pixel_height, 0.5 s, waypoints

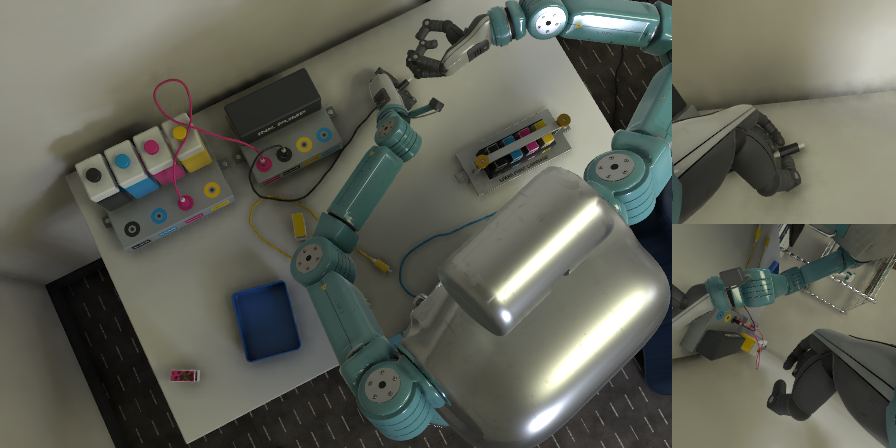R 123 1130 530, -87 28 40, -41 0 -91, 10, tips 17 29 106, 17 65 108, 6 44 74. L 134 1407 557, 43 82 39, 68 0 -74, 10, tips 17 -29 106, 18 -66 108, 7 -43 74. Base. Camera 1407, 0 98 18, 100 0 0

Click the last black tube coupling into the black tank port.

R409042277500500500501t500500500i500500500m500500500 L400087000500500500501t500500500i500501500m500499501
